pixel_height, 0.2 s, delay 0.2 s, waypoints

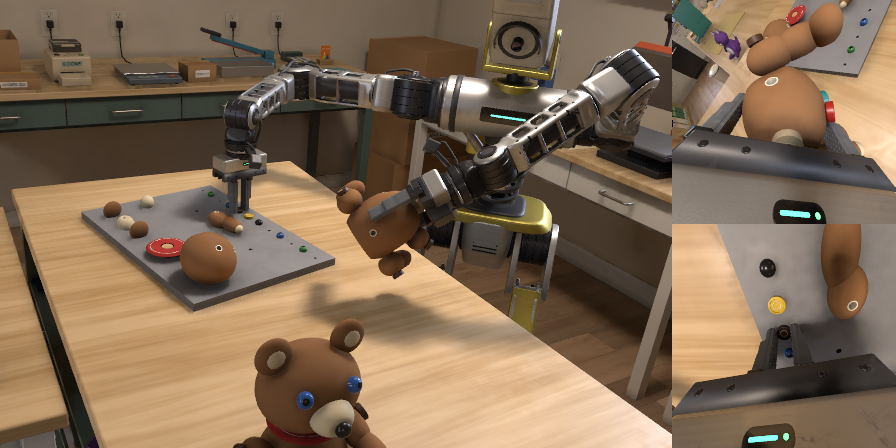R -168 594 1413, 0 100 0, -74 0 -67, 19. L 122 470 1085, -84 55 -5, 37 64 67, 98. Base. Camera 625, 3 40 92, 100 -8 0

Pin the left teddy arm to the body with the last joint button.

R237195055499500500481 L384223156500500500490 B500500500
